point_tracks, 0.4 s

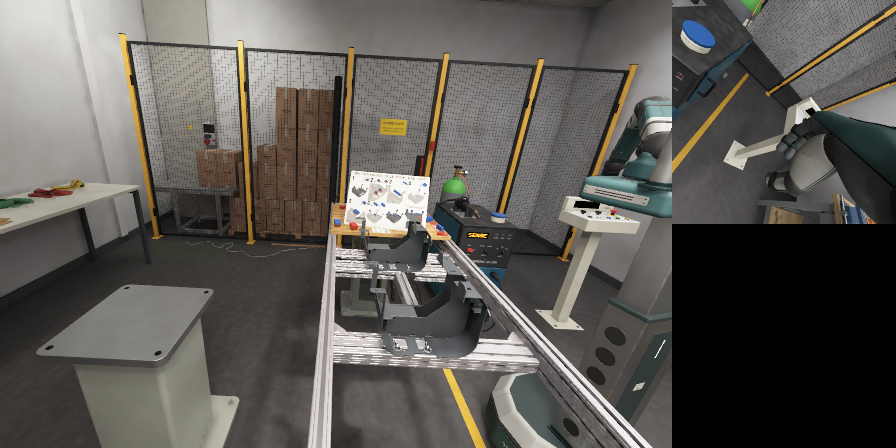R 1465 -137 1579, 16 95 27, 31 -31 90, 33, tips 15 23 124, 21 71 126, 4 71 125. Base. Camera 517, 5 -94 -34
0: (596.5, 177.6, 1.547)
1: (597.2, 199.8, 1.555)
2: (592.3, 197.7, 1.603)
3: (0.015, 0.023, 0.124)
4: (0.021, 0.071, 0.126)
5: (0.004, 0.071, 0.125)
base: (0.000, 0.000, 0.000)

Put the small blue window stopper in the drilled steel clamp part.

0: (596.0, 177.6, 1.548)
1: (596.8, 199.8, 1.556)
2: (591.8, 197.6, 1.604)
3: (0.015, 0.022, 0.125)
base: (0.031, 0.001, 0.092)
